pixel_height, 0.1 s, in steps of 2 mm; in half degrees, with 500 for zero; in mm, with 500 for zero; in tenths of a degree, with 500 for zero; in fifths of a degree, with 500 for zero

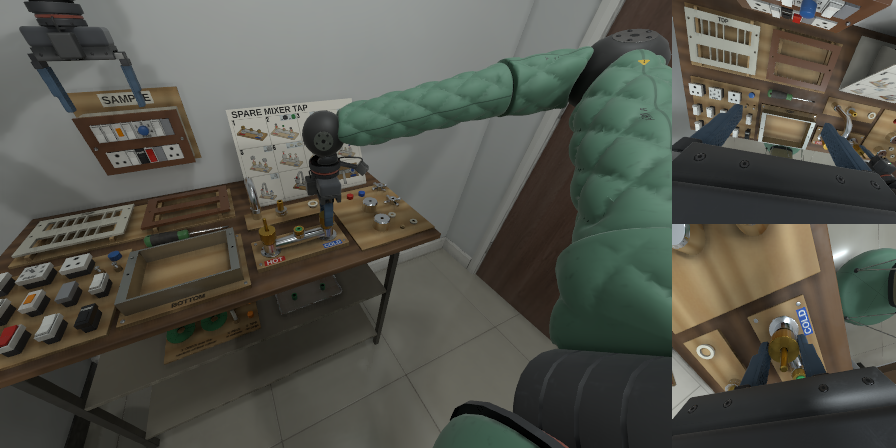R -24 375 504, 0 100 0, 26 0 -96, 38. L -471 118 546, 0 100 0, 92 0 39, 110. Base. Head -23 38. Camera 1294, 0 62 78, 100 0 0

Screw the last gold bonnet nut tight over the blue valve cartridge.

R325215459500500500510 L105101588500500500500 B500500500
